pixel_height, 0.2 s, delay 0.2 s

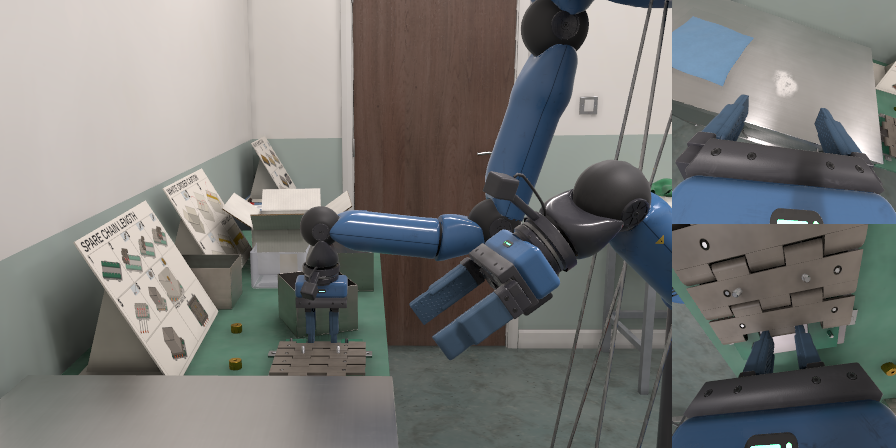R -32 477 1276, 0 100 8, -100 0 4, 31. L 101 246 697, -81 57 -9, -12 0 99, 94. Base. Camera 512, 0 19 98, 100 1 0

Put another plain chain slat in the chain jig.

R322339034500500500513 L436323266 B500500500
